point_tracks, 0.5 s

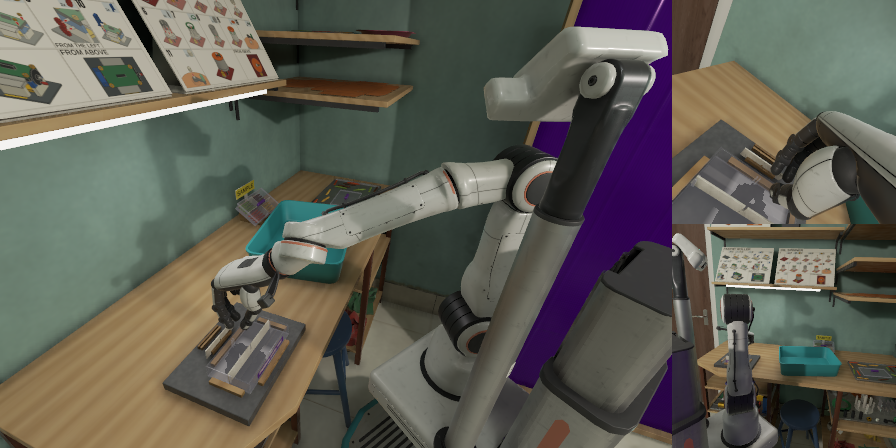R -225 223 736, -14 84 52, -93 -29 22, 9, tips 21 51 176, 34 82 178, 9 82 178, -14 57 94, -30 55 84. Base. Camera 652, 4 -87 -49
0: (236.6, 280.5, 0.673)
1: (243.2, 321.5, 0.732)
2: (232.2, 316.9, 0.739)
3: (0.021, 0.051, 0.176)
4: (0.034, 0.082, 0.178)
5: (0.009, 0.082, 0.178)
6: (-0.014, 0.057, 0.094)
7: (-0.030, 0.055, 0.084)
base: (0.000, 0.000, 0.000)

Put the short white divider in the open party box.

0: (221.0, 278.8, 0.692)
1: (228.9, 319.3, 0.750)
2: (218.3, 315.0, 0.757)
4: (0.033, 0.082, 0.178)
